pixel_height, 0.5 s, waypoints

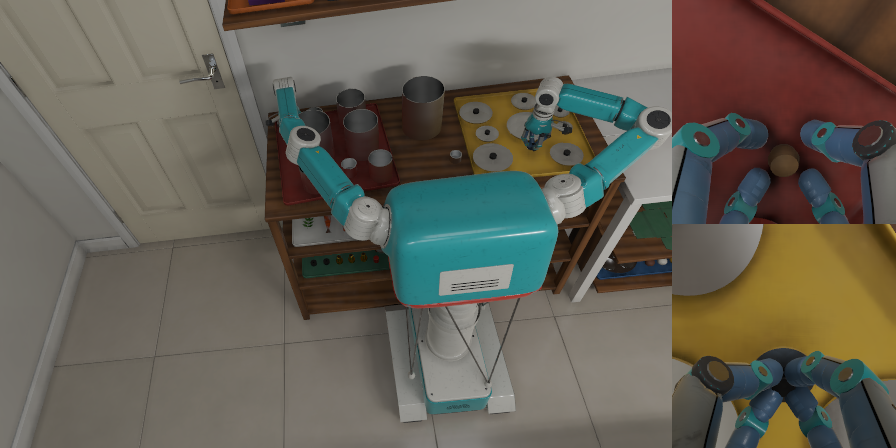R 529 1213 1174, 0 100 0, -100 0 -6, 7, tips 0 -11 122, 10 0 122, 0 10 122, -11 0 122. L -296 1249 1366, -4 100 7, -99 -5 11, 31, tips 0 23 123, 22 0 123, 0 -22 123, -22 0 123. Base. Camera 1267, -9 80 59, 99 11 0

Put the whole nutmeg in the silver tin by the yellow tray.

R532143054500500500493t500519487i476499484m500472479r527499480 L292131016500500500487t500493500i493500500m500507500r507500500 B500500500
